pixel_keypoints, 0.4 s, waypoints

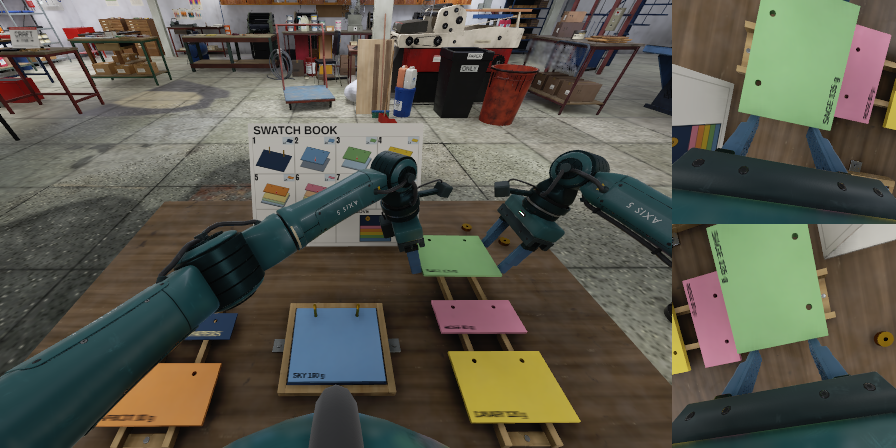R 341 65 563, -32 74 59, 0 -63 78, 66. L 163 66 563, 32 74 60, 0 63 -78, 66. Base. Head 0 39. Camera 477, 0 -77 -64

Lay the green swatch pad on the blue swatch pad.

R667500402635594410618544421 L528502396544593412539546413 B500500500
